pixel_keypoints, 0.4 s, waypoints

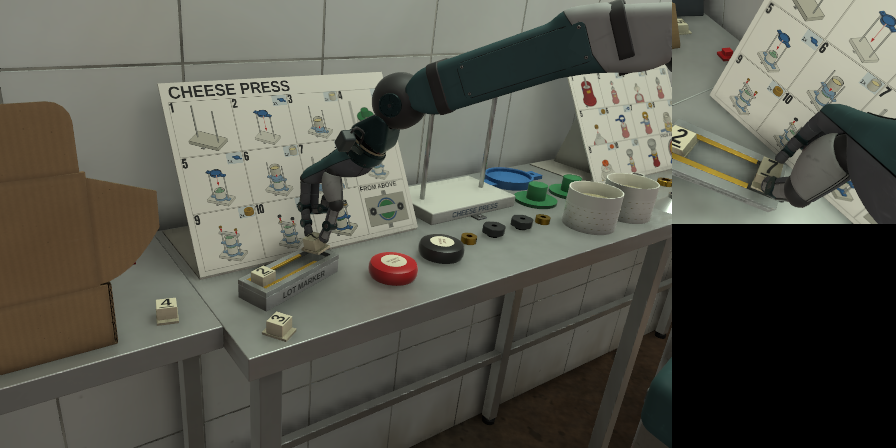R -31 10 875, -15 98 16, -68 -22 70, 11, tips 16 27 124, 15 63 126, 7 44 67. Base. Camera 430, 5 -91 -40

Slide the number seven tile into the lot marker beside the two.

R486397496482515505474510495t500504499i500496499m500500500
